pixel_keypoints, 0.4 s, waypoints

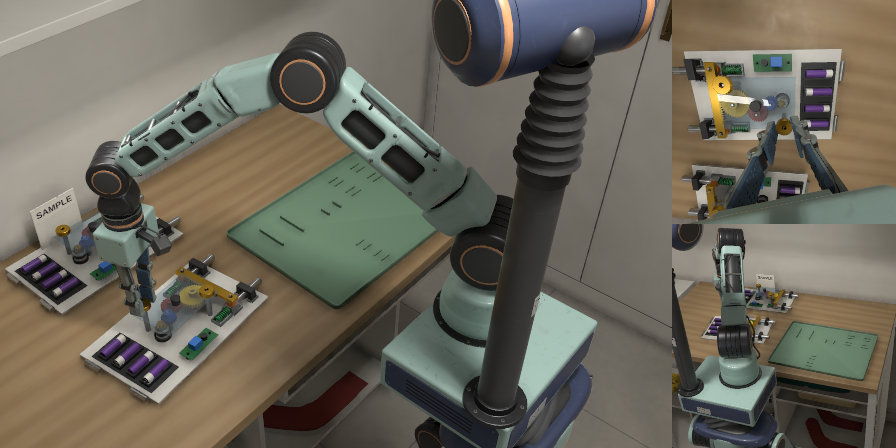R -340 131 1365, 0 76 65, -33 61 -72, 26. Base. Camera 1068, 0 -77 -64

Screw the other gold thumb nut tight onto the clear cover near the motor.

R295533501313599498300620503 B500500500
